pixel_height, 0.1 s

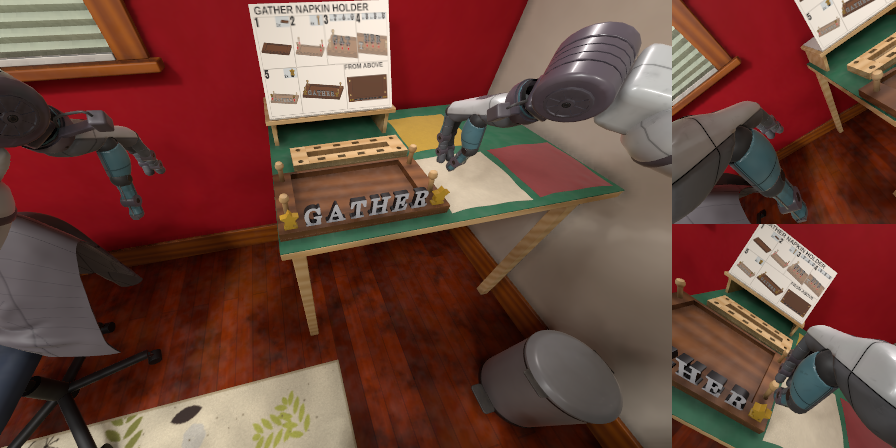R 254 308 479, -4 99 13, -26 -13 96, 8, tips 21 38 153, 30 66 155, 6 68 155. L -397 325 394, 0 100 0, 23 0 -97, 119, tips 22 14 152, 30 -130 154, 6 -130 154. Base. Camera 460, 0 75 67, 100 0 0

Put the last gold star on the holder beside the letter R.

R443157142496501499493t500505500i500498500m500496500 L145186135 B500500500
